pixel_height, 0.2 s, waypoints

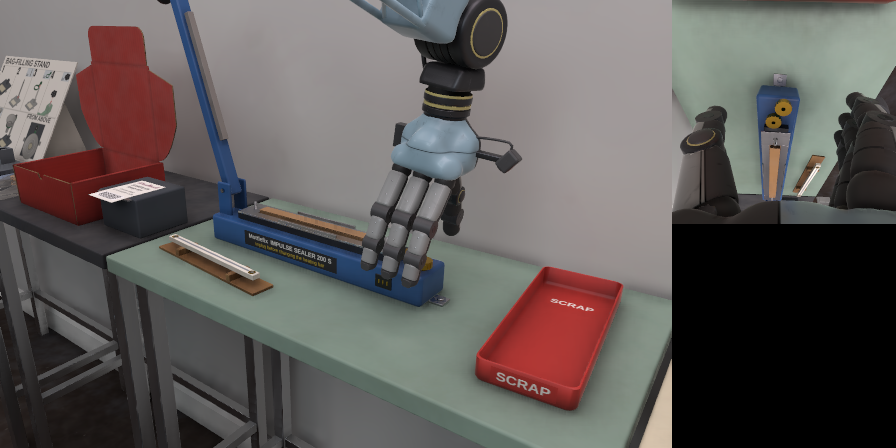R 121 291 715, -9 99 6, -58 0 -81, 152, tips 0 -92 176, 30 90 178, 0 89 179, -30 90 178. Base. Camera 382, 0 35 94, 100 0 0

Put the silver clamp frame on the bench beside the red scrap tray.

R423231104500500500489t500509500i500490500m500490500r500490500 B500500500
